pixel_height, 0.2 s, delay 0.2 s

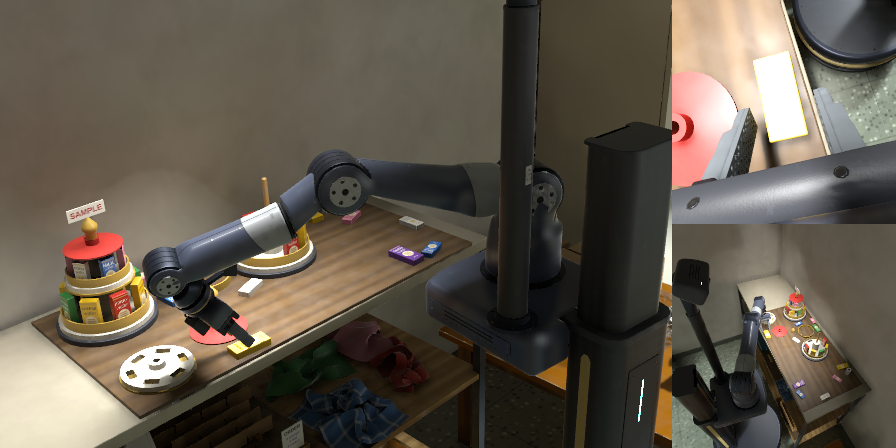R -238 835 1334, 44 82 36, 64 -1 -77, 50. Base. Camera 890, -3 42 91, 100 6 0

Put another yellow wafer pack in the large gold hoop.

R237341036500502500500 B500500500
